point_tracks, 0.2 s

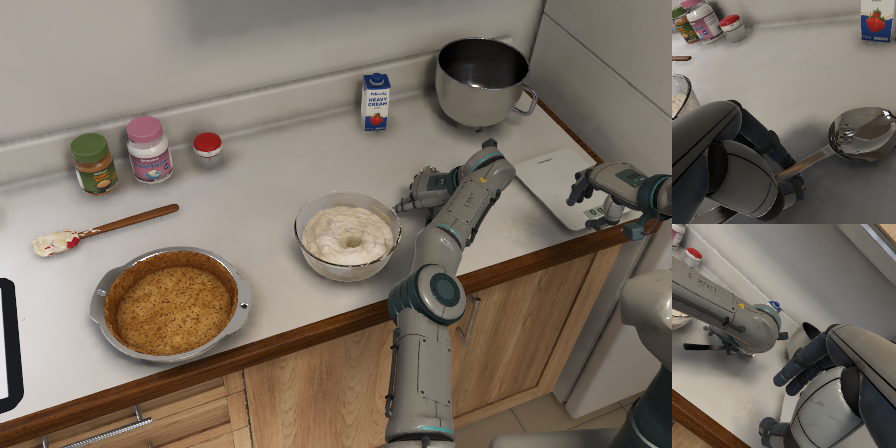R 399 -22 1114, -16 47 87, -42 -83 37, 32, tips 15 24 122, 21 71 123, 4 71 123, -12 71 120, -28 74 108. L 194 -43 1439, 9 44 90, 96 21 -20, 0, tips 19 -40 122, 23 -52 120, 6 -31 94, -16 -113 117, -33 -112 91. Camera 1024, 3 -69 -72
0: (620.9, 169.8, 1.009)
1: (591.4, 222.7, 1.104)
2: (573.8, 196.4, 1.123)
3: (0.015, 0.024, 0.122)
4: (0.021, 0.071, 0.123)
5: (0.004, 0.071, 0.123)
6: (-0.012, 0.071, 0.120)
7: (-0.028, 0.074, 0.108)
10: (430.4, 173.4, 1.332)
11: (433.0, 203.1, 1.437)
12: (423.6, 201.2, 1.441)
13: (0.019, -0.040, 0.122)
14: (0.023, -0.052, 0.120)
15: (0.006, -0.031, 0.094)
16: (-0.016, -0.113, 0.117)
17: (-0.033, -0.112, 0.091)

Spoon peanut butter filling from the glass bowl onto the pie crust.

0: (620.9, 169.9, 1.009)
1: (591.3, 222.8, 1.104)
2: (573.7, 196.4, 1.123)
7: (-0.028, 0.074, 0.107)
10: (431.0, 170.3, 1.325)
11: (433.7, 200.4, 1.430)
12: (424.2, 198.4, 1.434)
13: (0.015, -0.044, 0.121)
14: (0.021, -0.050, 0.119)
15: (0.003, -0.029, 0.088)
16: (-0.015, -0.116, 0.115)
